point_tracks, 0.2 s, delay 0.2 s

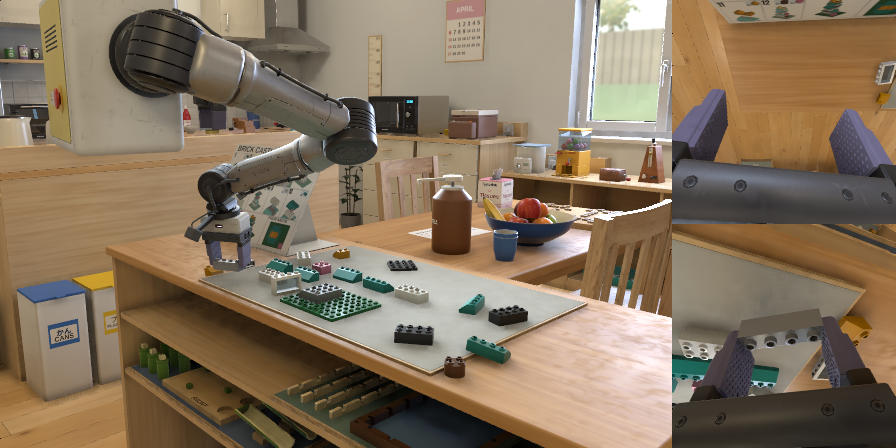R -235 76 1413, 6 94 34, -94 -6 35, 62. L -346 -278 1788, 1 98 20, 50 17 -85, 94. Base. Camera 413, -1 -98 -20
0: (222.3, 206.2, 1.372)
1: (245.5, 259.1, 1.398)
2: (212.8, 256.0, 1.427)
10: (209.6, 79.7, 1.765)
11: (218.7, 124.3, 1.740)
12: (204.9, 122.9, 1.837)
base: (0.000, 0.000, 0.000)

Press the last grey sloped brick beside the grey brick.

0: (241.0, 198.3, 1.334)
1: (259.3, 255.0, 1.342)
2: (242.2, 248.9, 1.396)
10: (209.6, 79.7, 1.765)
11: (218.7, 124.4, 1.740)
12: (205.0, 122.9, 1.837)
